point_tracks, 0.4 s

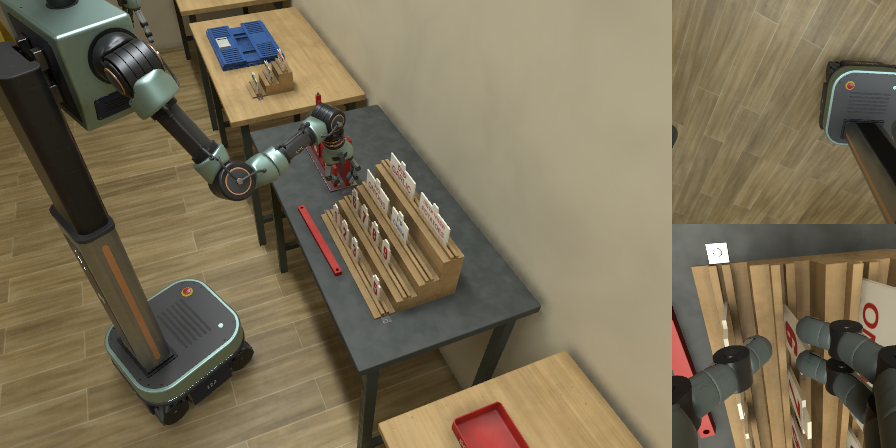R 27 -134 1535, 20 63 75, 92 -39 8, 14, tips 0 -16 145, 12 15 146, -12 15 147. L -698 -681 1804, 0 70 71, 71 50 -50, 126, tips 0 75 145, 12 -74 147, -12 -74 147. Base. Camera 1983, 0 -70 -71
0: (335.9, 149.3, 1.445)
1: (338.7, 180.8, 1.533)
2: (349.0, 176.5, 1.536)
3: (0.000, -0.016, 0.145)
4: (0.012, 0.015, 0.146)
5: (-0.012, 0.015, 0.147)
10: (128.3, -3.6, 1.719)
11: (149.1, 37.4, 1.768)
12: (127.7, 24.7, 1.841)
13: (0.000, 0.075, 0.145)
14: (0.012, -0.074, 0.147)
15: (-0.012, -0.074, 0.147)
base: (0.000, 0.000, 0.000)

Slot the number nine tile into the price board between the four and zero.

0: (353.9, 169.4, 1.376)
1: (354.3, 201.7, 1.463)
2: (365.2, 197.4, 1.467)
3: (0.000, -0.016, 0.146)
10: (128.3, -3.6, 1.719)
11: (149.1, 37.4, 1.768)
12: (127.7, 24.6, 1.841)
